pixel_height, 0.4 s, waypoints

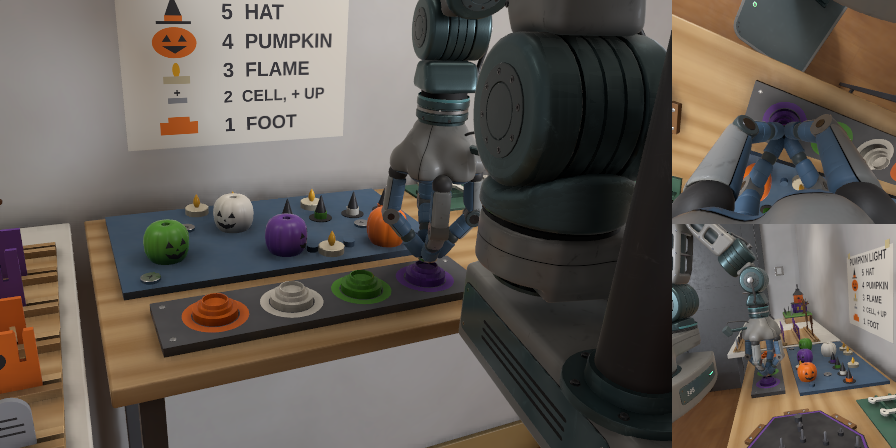R 129 321 714, 0 100 0, -100 0 -1, 5, tips 0 -12 156, 13 0 155, 0 12 155, -11 0 155. Camera 377, 2 38 92, 100 -4 0

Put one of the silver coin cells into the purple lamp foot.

R427251047501500500495t500510494i483500490m500484490r517500489
